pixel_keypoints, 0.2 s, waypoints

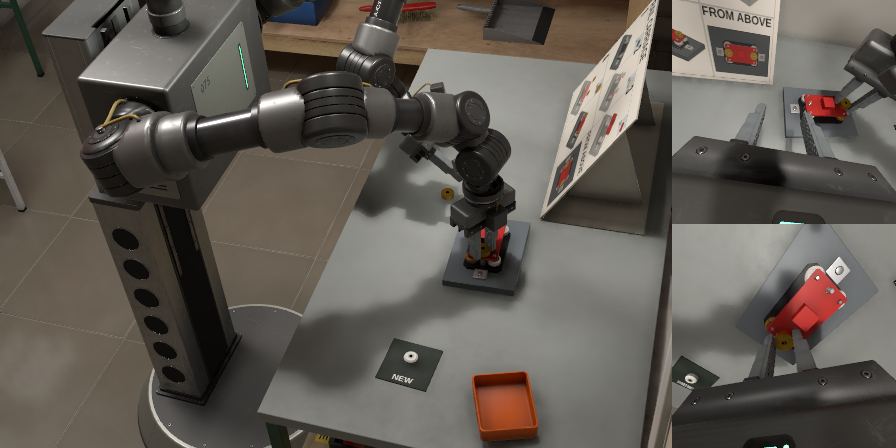R 262 41 1691, 10 73 68, 81 -46 37, 24. L 242 -110 1776, 77 64 7, -47 64 -61, 50. Base. Camera 1268, -10 -73 -68

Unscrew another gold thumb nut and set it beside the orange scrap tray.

R645459500630541502659527498 L579350500620428500634396500 B501500500
